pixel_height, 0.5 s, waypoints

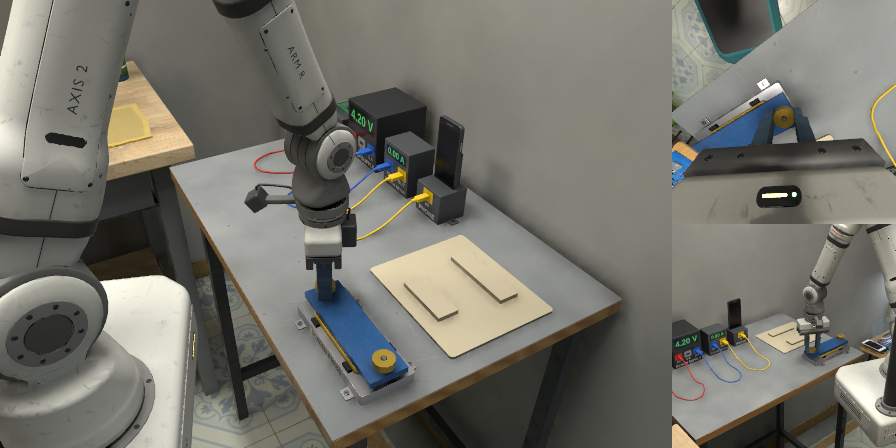R -26 546 614, -1 100 0, -3 0 100, 27. Camera 598, -1 58 81, 100 2 0

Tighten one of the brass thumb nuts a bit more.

R324283052500525500490
